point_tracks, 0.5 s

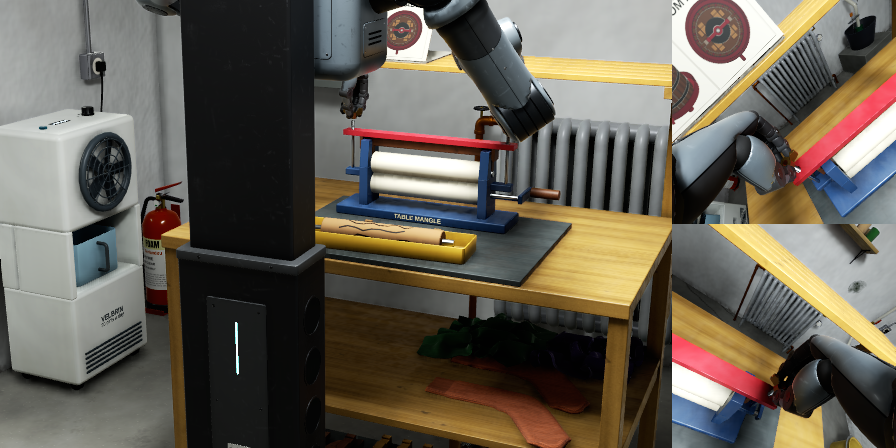R 365 -210 2200, 0 95 31, 53 -26 80, 10, tips 16 33 123, 25 60 124, 6 59 124, -13 55 120. L 39 -256 2347, 0 95 31, -52 26 -81, 10, tips 17 -32 123, 25 -59 124, 6 -58 125, -13 -53 121. Base. Camera 673, 0 -96 -29
0: (511.1, 67.3, 2.163)
1: (505.0, 125.2, 2.188)
2: (510.7, 122.5, 2.212)
3: (0.016, 0.033, 0.123)
4: (0.025, 0.060, 0.124)
5: (0.006, 0.059, 0.124)
6: (-0.013, 0.055, 0.120)
10: (352.2, 56.4, 2.310)
11: (348.7, 110.8, 2.335)
12: (355.6, 108.5, 2.359)
13: (0.017, -0.032, 0.123)
14: (0.025, -0.059, 0.124)
15: (0.006, -0.058, 0.125)
16: (-0.013, -0.053, 0.121)
base: (0.000, 0.000, 0.000)

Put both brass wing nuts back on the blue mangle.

0: (510.2, 73.1, 2.163)
1: (504.9, 130.3, 2.195)
2: (508.7, 128.4, 2.211)
3: (0.018, 0.046, 0.119)
4: (0.024, 0.052, 0.122)
5: (0.006, 0.054, 0.122)
6: (-0.013, 0.054, 0.120)
10: (351.5, 61.8, 2.311)
11: (349.9, 115.7, 2.342)
12: (354.4, 114.0, 2.358)
13: (0.018, -0.045, 0.120)
14: (0.024, -0.052, 0.122)
15: (0.006, -0.053, 0.123)
16: (-0.013, -0.051, 0.120)
